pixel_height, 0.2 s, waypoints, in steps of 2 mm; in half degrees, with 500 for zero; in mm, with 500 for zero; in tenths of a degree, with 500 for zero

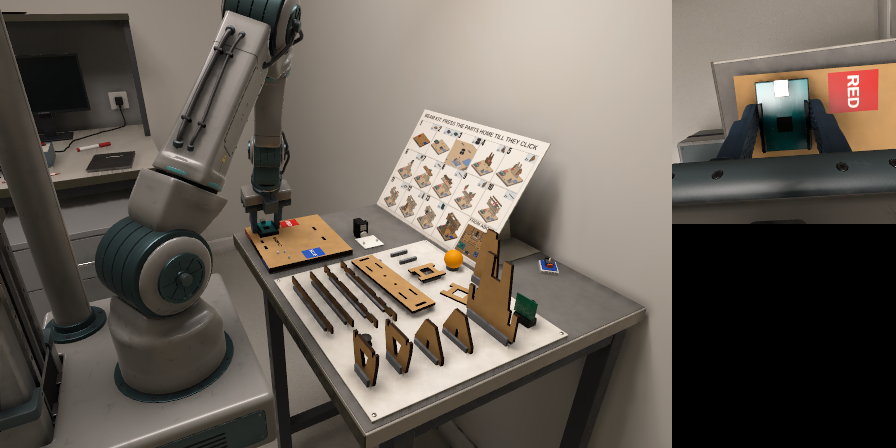R -181 475 996, -13 95 29, 91 0 41, 47. Base. Camera 1370, 0 43 90, 100 1 0

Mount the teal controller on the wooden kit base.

R265225447499500500515 B500500500
